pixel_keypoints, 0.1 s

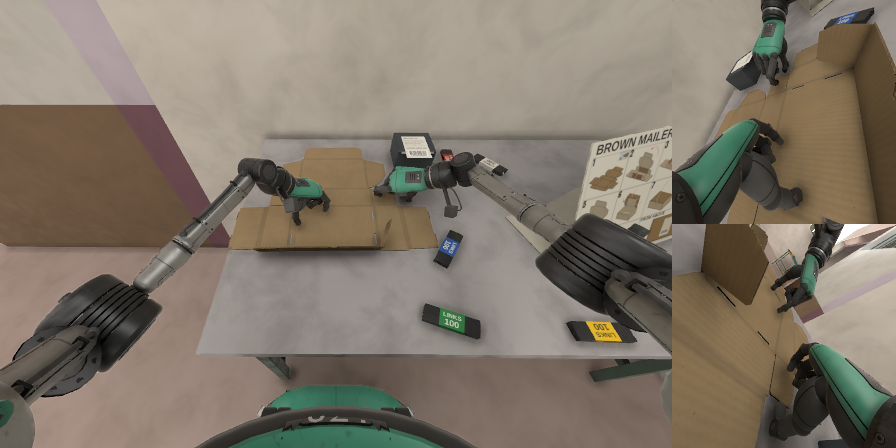R 159 -77 747, -20 29 94, -97 -19 -15, 31, tips 14 15 108, 16 79 109, 6 44 74, -10 40 66, -22 39 60. L -67 -25 692, -1 62 79, -82 44 -36, 47, tips 14 -5 123, 15 -90 124, 6 -44 74, -10 -40 66, -21 -39 60. Base. Head 0 46. Camera 1320, 0 -63 -78

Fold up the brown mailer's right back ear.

R565435508556465507537459505t501499501i500500500m500500500r500500499l500500500 L472445520467497521482486513t500489500i500506500m500501500r500500500l500500500 B500500500
